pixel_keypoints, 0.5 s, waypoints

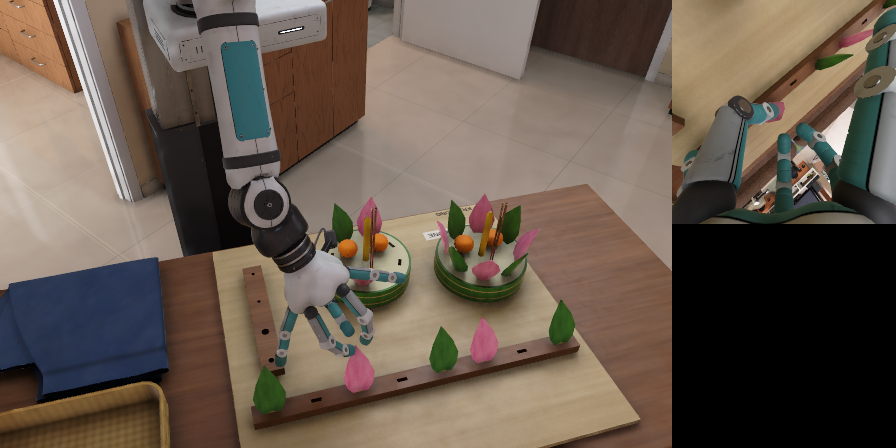R 24 169 857, 51 79 35, 25 26 -93, 31, tips 0 -23 146, 113 -36 129, 14 19 146, -14 19 146, -112 -37 129. Base. Camera 818, -1 -75 -67

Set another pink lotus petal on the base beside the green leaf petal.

R477600513514680505521698518t500506500i500500500m496494500r504494500l500500501 B500500500
